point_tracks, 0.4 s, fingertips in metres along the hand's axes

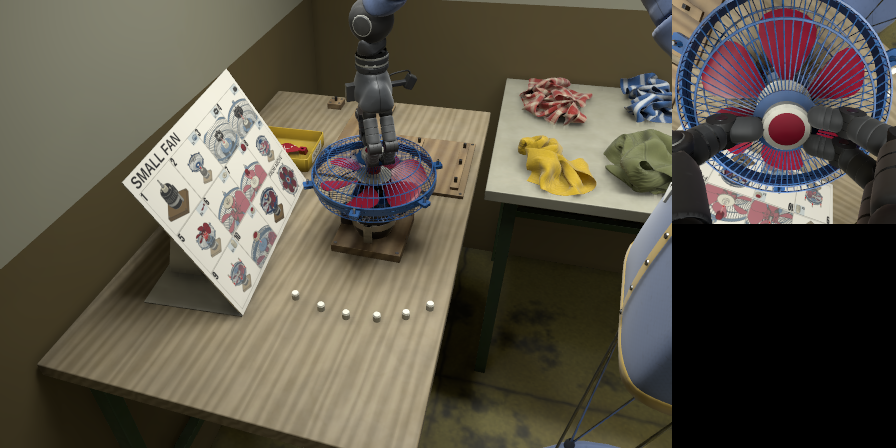R 73 -138 1108, 5 79 61, 20 59 -78, 37, tips 0 -30 159, 15 30 160, -15 30 160. Base. Camera 782, -4 -78 -62
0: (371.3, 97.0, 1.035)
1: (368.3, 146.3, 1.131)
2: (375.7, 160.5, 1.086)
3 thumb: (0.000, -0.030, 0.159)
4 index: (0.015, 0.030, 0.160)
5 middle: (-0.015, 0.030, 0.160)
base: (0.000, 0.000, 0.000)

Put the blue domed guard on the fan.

0: (371.1, 97.1, 1.036)
1: (367.8, 145.8, 1.133)
2: (375.9, 161.3, 1.084)
3 thumb: (0.000, -0.034, 0.159)
4 index: (0.015, 0.034, 0.160)
5 middle: (-0.015, 0.033, 0.160)
